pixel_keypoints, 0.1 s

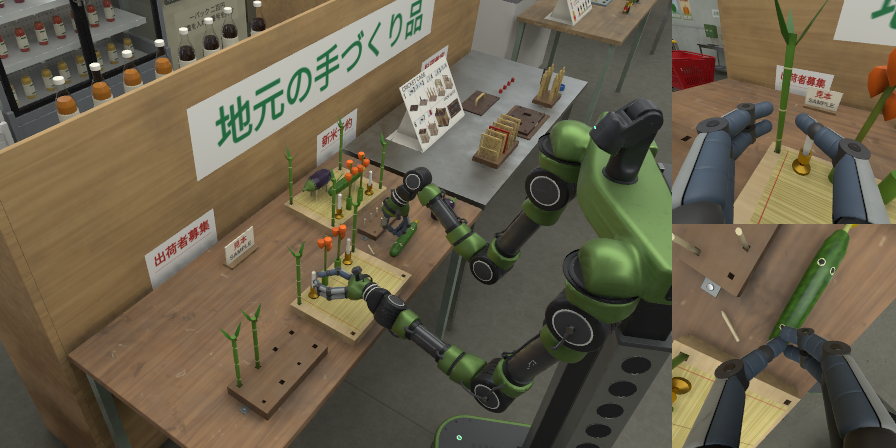R 206 25 1989, 9 69 72, 99 -15 3, 0, tips 0 -6 145, 12 5 146, -12 6 146. L -46 165 1711, -96 -14 23, 27 -63 73, 24, tips 0 21 146, 12 -20 146, -12 -20 147. Base. Camera 1372, 3 -77 -64

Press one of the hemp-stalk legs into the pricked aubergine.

R558475503t500514493i500489495m500490496 L523592500486572502481592498t500500500i500500500m500500500 B500500500
